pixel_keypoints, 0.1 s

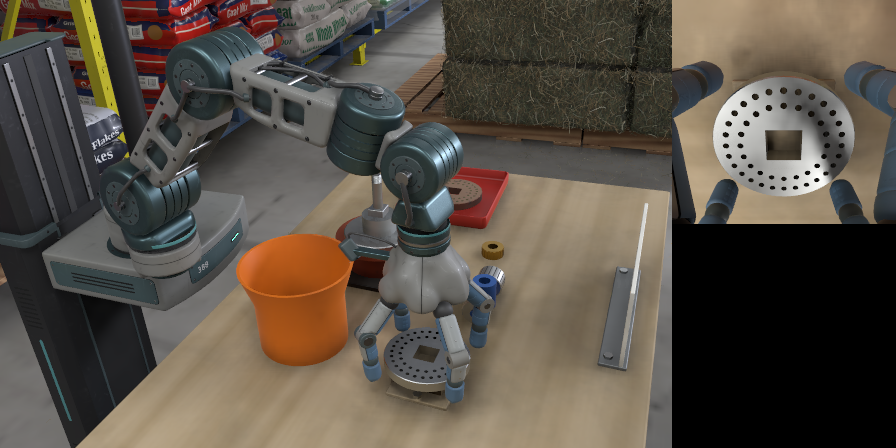R 114 161 845, 8 87 48, 94 -23 25, 124, tips 0 -71 157, 71 0 158, 0 72 157, -72 0 158. Base. Camera 605, -8 -87 -48

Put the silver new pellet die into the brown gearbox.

R587571500540712502636667498t500506500i495500500m500495500r504500500 B500500500
